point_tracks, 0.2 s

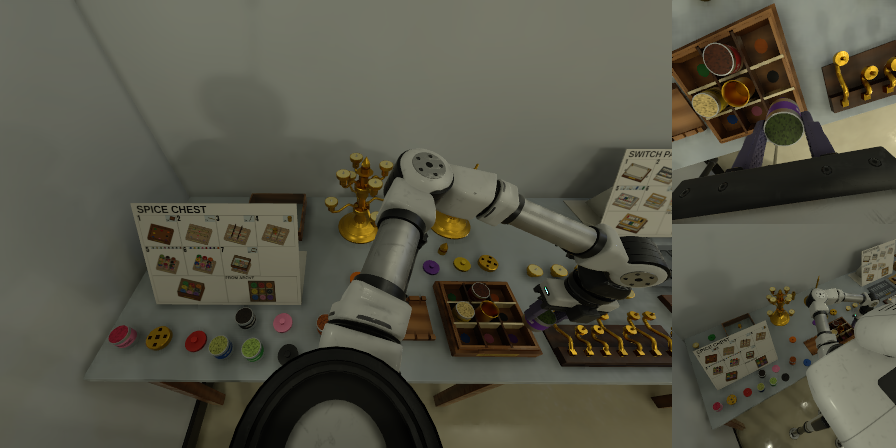R 471 208 564, 0 66 75, 99 10 -8, 45. Base. Head 0 48. Camera 697, 0 -67 -74
0: (581.7, 290.4, 0.475)
1: (527.2, 312.9, 0.567)
2: (557.3, 316.6, 0.562)
base: (0.000, 0.000, 0.000)
head: (-0.001, 0.839)

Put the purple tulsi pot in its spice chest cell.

0: (574.8, 296.4, 0.483)
1: (524.4, 318.2, 0.574)
2: (549.4, 321.3, 0.570)
head: (0.002, 0.841)
